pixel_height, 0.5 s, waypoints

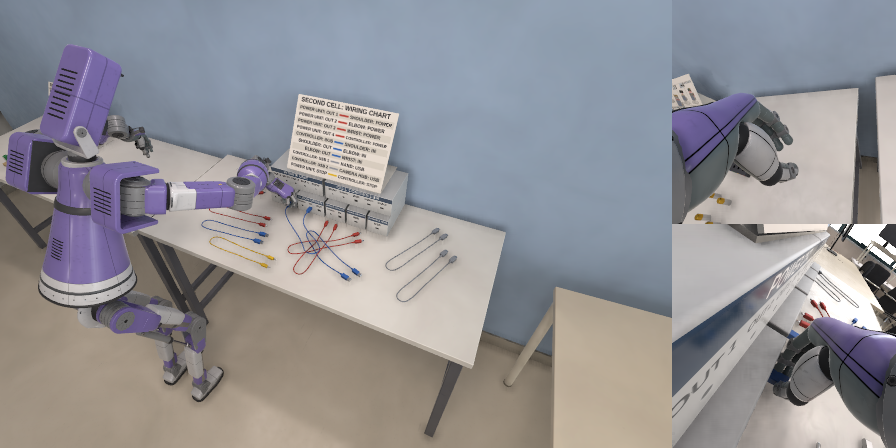R -237 1072 1250, 6 99 8, 92 -3 -40, 9, tips 13 34 124, 24 58 125, 9 58 125, -10 43 56. L -859 917 1439, 9 99 4, 21 2 -98, 25, tips 15 -27 124, 24 -67 125, 7 -67 125, -10 -41 66. Base. Camera 1113, -2 69 72, 100 3 0

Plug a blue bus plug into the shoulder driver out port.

R288200042501499500491t505531486i497486495m497483491r500500500 L147151196500500500501t500500500i500500500m500500500r500500500 B500500500
